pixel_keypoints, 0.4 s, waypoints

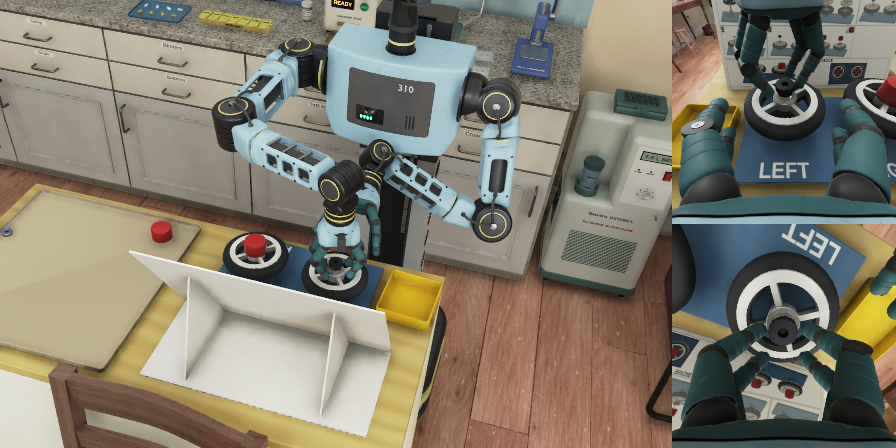R 2 90 1459, -3 76 64, 99 -4 10, 35, tips 18 -26 131, 19 26 131, -19 25 131, -19 -25 131. L 25 32 1523, -31 84 -44, -95 -23 22, 112, tips 19 66 131, 19 -66 131, -19 -66 131, -19 66 131. Base. Camera 1112, 4 -76 -64

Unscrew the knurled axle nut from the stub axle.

R498497501485558507507568494t500500500i500501500m500499500r500500500 L526453500m500500500r500500500 B500500500
